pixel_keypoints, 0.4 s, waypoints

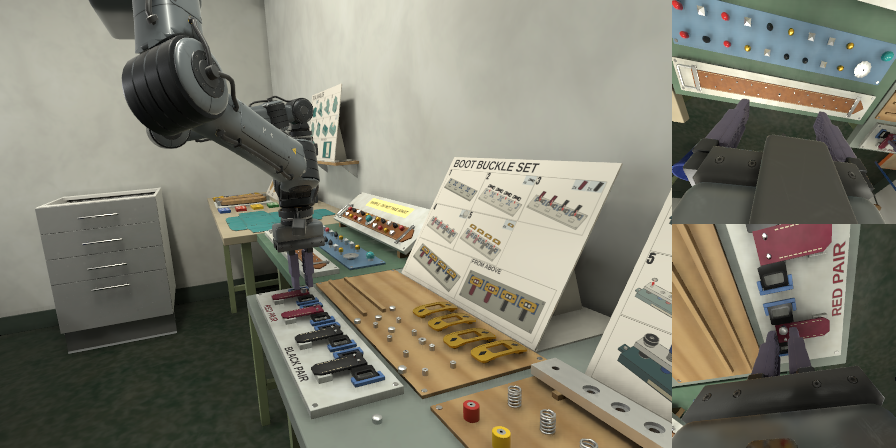R -69 117 884, 7 98 20, -95 13 -30, 17. L -94 -122 1285, 7 98 20, 33 16 -93, 94. Base. Camera 1130, -7 -98 -20

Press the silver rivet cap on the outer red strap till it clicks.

R465498504479581503462586503 L464377500 B500500500
